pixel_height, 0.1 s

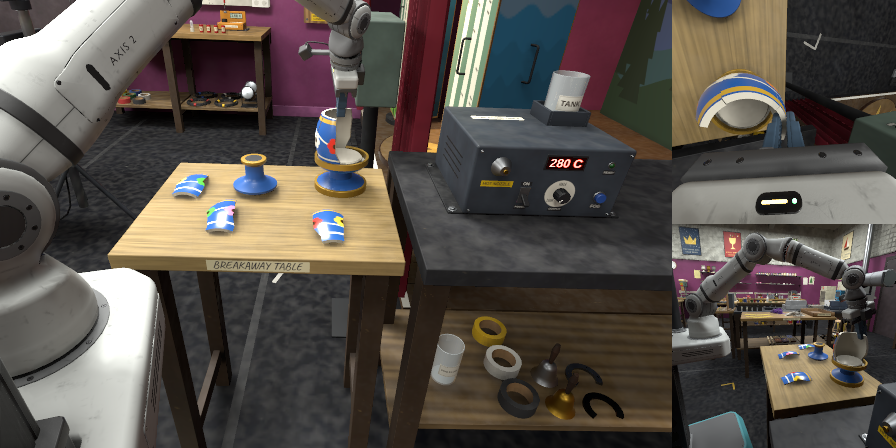R 22 284 1001, -3 94 35, -12 -35 93, 7. Camera 465, 2 52 86, 100 -4 0

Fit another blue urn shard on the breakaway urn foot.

R340108182500500500515
